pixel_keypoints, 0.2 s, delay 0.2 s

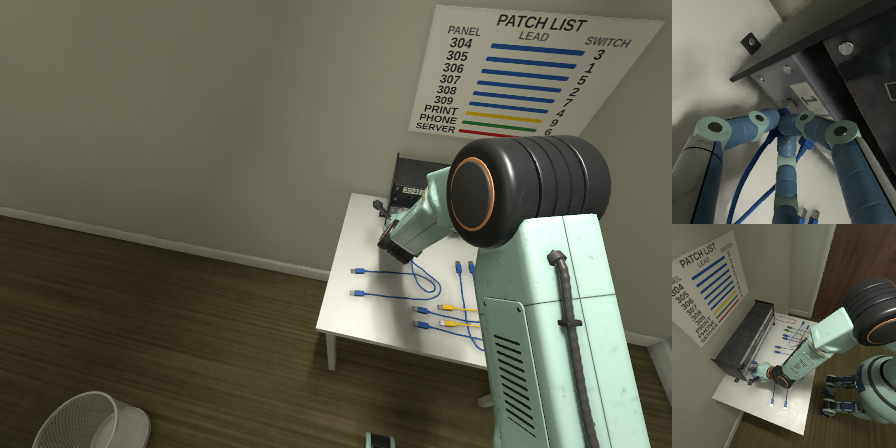R 196 -4 857, 24 -17 96, 94 -21 -27, 4, tips 0 -13 146, 3 1 142, -11 10 147. Base. Camera 758, 0 -62 -78

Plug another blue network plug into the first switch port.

R564506503563496501568494504t500507497i500500499m506490495 B500500500
